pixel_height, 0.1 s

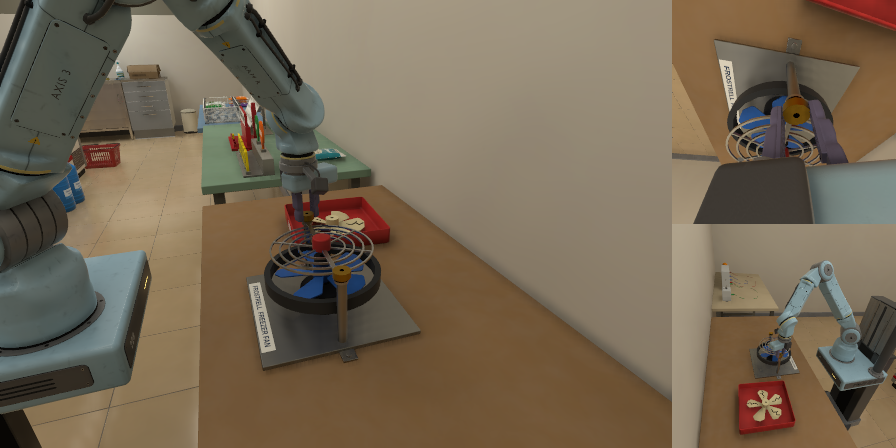R -71 288 680, 0 100 0, 77 0 64, 25. Base. Camera 429, -1 41 91, 100 2 0

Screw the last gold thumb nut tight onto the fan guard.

R299212141500553500491 B500500500
